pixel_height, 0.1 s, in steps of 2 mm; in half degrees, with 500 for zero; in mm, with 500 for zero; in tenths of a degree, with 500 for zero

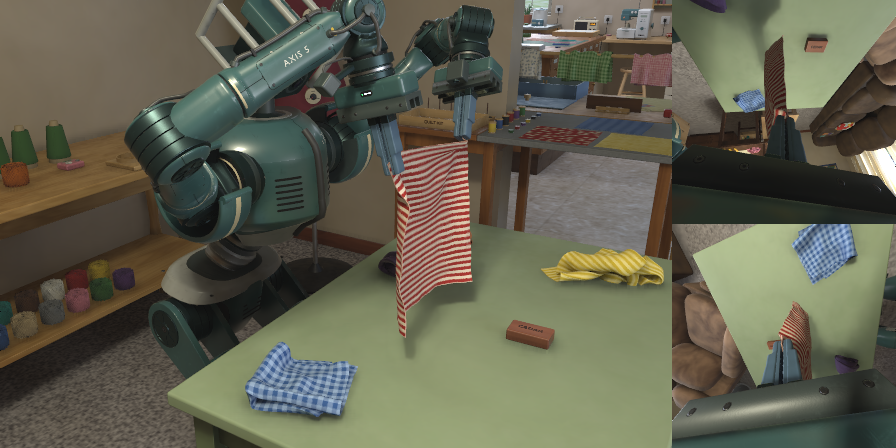R 77 244 877, 24 97 -11, -81 26 53, 2. L 211 242 1077, -15 79 -59, 78 -27 -57, 2. Base. Camera 1362, -1 35 94, 100 2 0

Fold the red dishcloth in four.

R392163560498501500498 L462131559501498501499 B500500500
